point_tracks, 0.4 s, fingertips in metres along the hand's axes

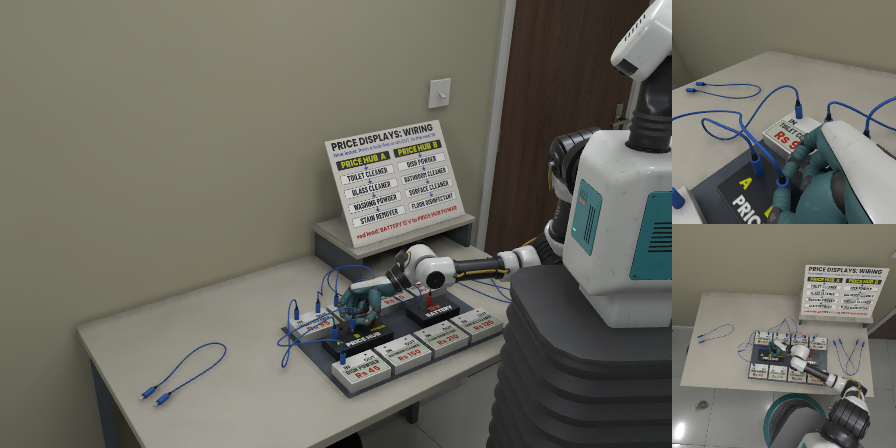R 37 236 1504, -36 90 -24, -88 -24 40, 1, tips 18 35 107, 18 58 108, 7 45 63, -10 43 57, -21 42 51. Base. Camera 899, 2 -91 -42
0: (368.6, 276.4, 1.533)
1: (354.9, 325.1, 1.500)
2: (346.8, 322.3, 1.509)
3 thumb: (0.018, 0.035, 0.107)
4 index: (0.018, 0.058, 0.108)
5 middle: (0.007, 0.045, 0.063)
6 ring: (-0.010, 0.043, 0.057)
7 little: (-0.021, 0.042, 0.051)
base: (0.000, 0.000, 0.000)

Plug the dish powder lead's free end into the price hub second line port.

0: (368.8, 281.1, 1.536)
1: (355.4, 330.0, 1.507)
2: (347.8, 327.4, 1.515)
3 thumb: (0.020, 0.057, 0.093)
4 index: (0.023, 0.037, 0.094)
6 ring: (-0.010, 0.043, 0.056)
